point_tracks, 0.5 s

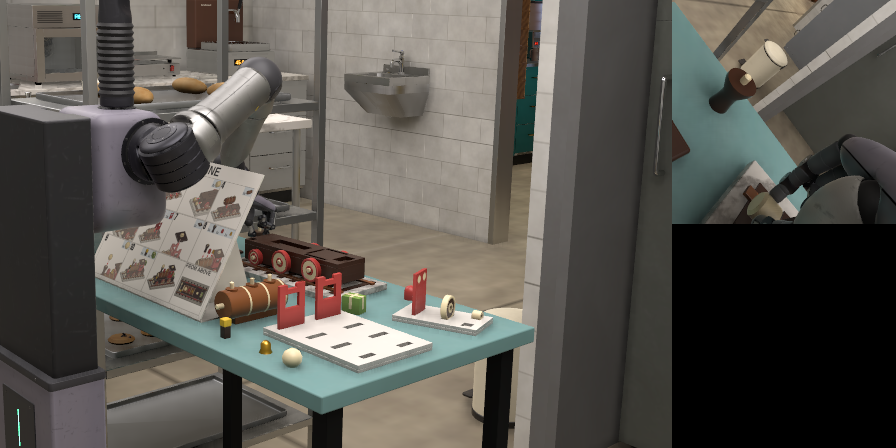R -174 32 2340, -1 98 22, 70 -15 70, 6, tips 13 27 104, 13 53 104, 5 38 54, -9 36 48. Base. Camera 615, 2 -97 -22
0: (258.0, 184.8, 2.314)
1: (254.1, 237.8, 2.331)
2: (262.6, 236.0, 2.349)
3: (0.013, 0.027, 0.104)
4: (0.013, 0.053, 0.104)
5: (0.005, 0.038, 0.054)
6: (-0.009, 0.036, 0.048)
base: (0.000, 0.000, 0.000)

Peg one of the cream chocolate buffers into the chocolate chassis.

0: (259.4, 184.7, 2.310)
1: (256.4, 237.6, 2.329)
2: (263.0, 236.2, 2.343)
3: (0.014, 0.032, 0.102)
4: (0.014, 0.049, 0.103)
